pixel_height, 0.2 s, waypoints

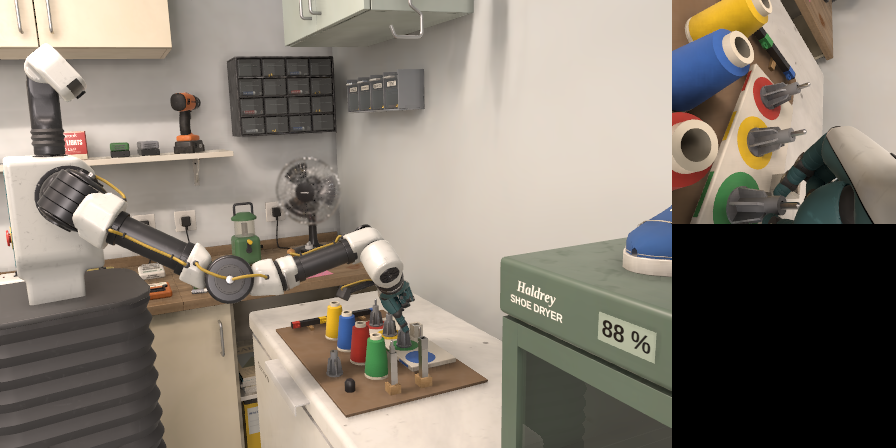R 136 481 1244, 40 91 7, -12 -3 99, 7, tips 15 30 124, 16 59 126, 7 45 62, -10 43 56, -22 42 51. Base. Camera 545, -1 19 98, 100 4 0

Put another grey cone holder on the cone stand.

R402323064500500500509t500494500i499509499m500498503r500498503l501498503 B500501500
